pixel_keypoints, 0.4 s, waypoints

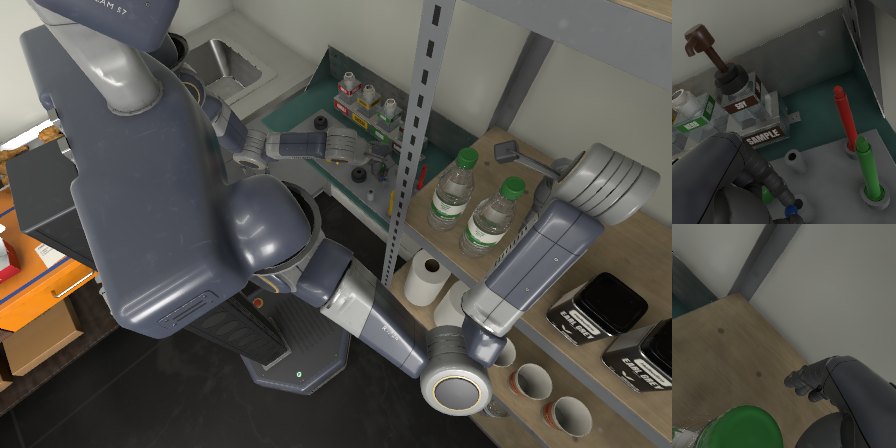R 348 -31 580, 6 49 87, 58 -73 36, 96, tips 15 -12 123, 21 106 124, 4 106 125, -13 107 122, -28 104 102. L 131 -136 937, 22 56 80, -55 75 -38, 1, tips 15 -35 125, 16 -58 125, 7 -45 63, -10 -42 56, -22 -42 51. Base. Camera 1744, -7 -48 -87

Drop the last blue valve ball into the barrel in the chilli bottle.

R737404500686508500710438500 L532329521535383523537378520t501491498i501508497m500500500r500499499l500500500 B500500500
